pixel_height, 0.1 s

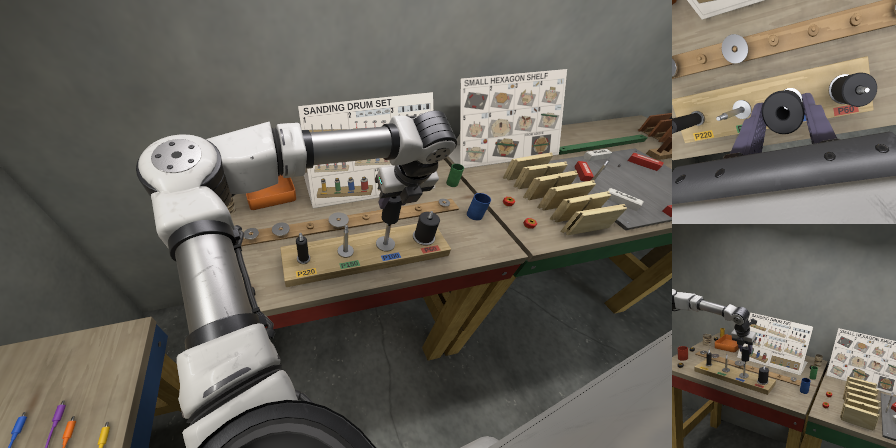R 131 446 510, -9 92 37, 97 0 23, 41. Base. Head -24 46. Camera 628, 0 71 70, 100 0 0

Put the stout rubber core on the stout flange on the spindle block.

R391207160500500500496
